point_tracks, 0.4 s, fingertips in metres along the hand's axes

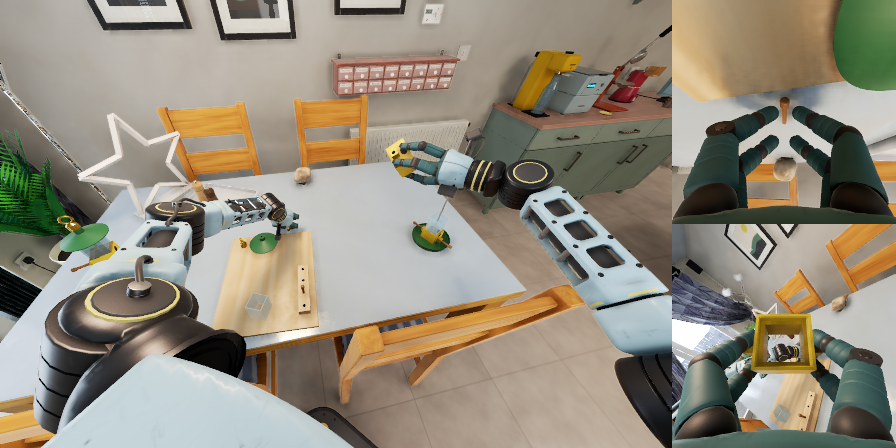R 162 -144 516, -76 -34 55, 52 17 84, 51, tips 19 -34 131, 19 33 131, -19 33 131, -19 -34 131. L -197 -5 923, 4 23 97, -100 -5 5, 13, tips 18 16 130, 19 -13 129, -19 -13 129, -19 14 129. Base. Head 34 45. Camera 683, 0 -71 -70
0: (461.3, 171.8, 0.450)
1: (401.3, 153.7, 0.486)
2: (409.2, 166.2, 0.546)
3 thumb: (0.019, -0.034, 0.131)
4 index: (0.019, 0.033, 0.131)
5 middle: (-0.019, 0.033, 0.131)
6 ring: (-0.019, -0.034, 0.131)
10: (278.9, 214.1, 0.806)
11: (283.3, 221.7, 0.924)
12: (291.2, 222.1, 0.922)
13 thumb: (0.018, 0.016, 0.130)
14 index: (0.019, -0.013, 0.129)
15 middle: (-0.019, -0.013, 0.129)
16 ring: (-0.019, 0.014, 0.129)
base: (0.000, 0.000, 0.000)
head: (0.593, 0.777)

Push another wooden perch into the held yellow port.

0: (461.4, 171.8, 0.450)
1: (402.3, 155.1, 0.493)
2: (408.5, 165.0, 0.539)
3 thumb: (0.019, -0.012, 0.126)
4 index: (0.019, 0.000, 0.119)
5 middle: (-0.019, -0.001, 0.119)
6 ring: (-0.019, -0.001, 0.121)
10: (280.1, 216.8, 0.821)
11: (283.4, 223.9, 0.939)
12: (292.8, 224.4, 0.937)
13 thumb: (0.018, 0.018, 0.131)
14 index: (0.019, -0.018, 0.131)
15 middle: (-0.019, -0.018, 0.131)
16 ring: (-0.019, 0.019, 0.131)
head: (0.592, 0.777)
